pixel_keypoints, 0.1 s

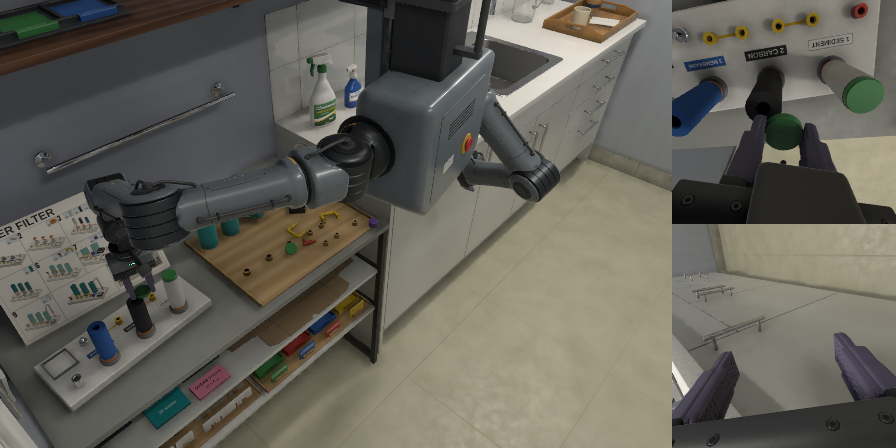R 488 -172 1819, 43 16 89, -36 93 1, 94. L -469 157 1254, 1 76 65, 86 -34 38, 36. Base. Camera 1118, 0 -76 -65

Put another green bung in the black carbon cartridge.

R631412500 L283546498301598492293602503 B500500500
